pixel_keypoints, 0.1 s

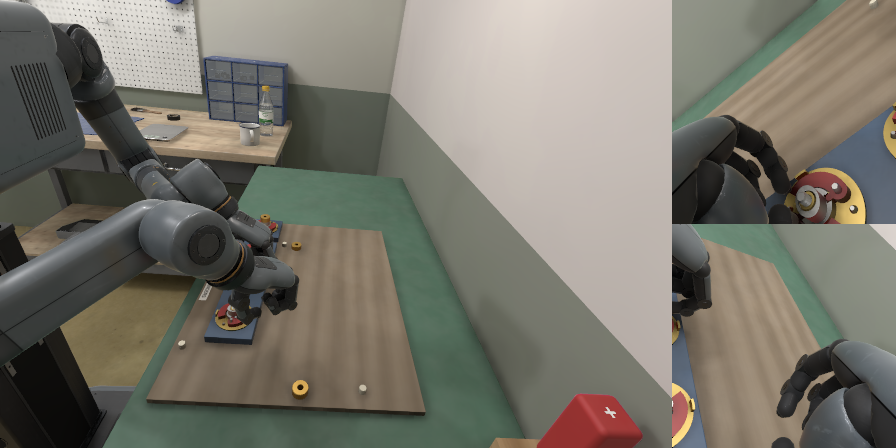R -114 144 531, -9 86 51, 74 -29 61, 7, tips 17 30 108, 25 62 109, 6 44 75, -13 40 67. L -182 101 725, -8 87 49, -100 -7 -5, 1, tips 18 -35 102, 25 -62 109, 6 -43 74, -13 -40 67. Base. Camera 512, 10 -86 -51

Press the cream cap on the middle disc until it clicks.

R431542502425635505437626499t500500500i500500500m500500499r500500500 L416508518410574517426576519t499513512i500500500m500500500r500500500 B500500500
